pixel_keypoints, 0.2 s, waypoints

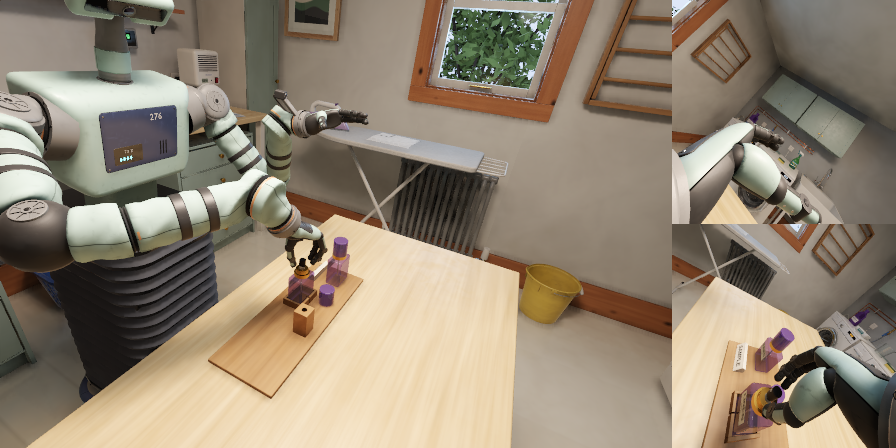R -68 76 712, -13 82 56, 89 -16 44, 28, tips 13 18 105, 21 59 105, 6 58 105. L 18 -222 737, 42 39 -82, -90 29 -32, 81, tips 13 10 103, 18 -89 104, 3 -89 105. Camera 518, 10 -88 -46

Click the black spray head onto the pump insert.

R472481502454556499478548503t500499500i500503500m500502500 L486336499486354499527340499
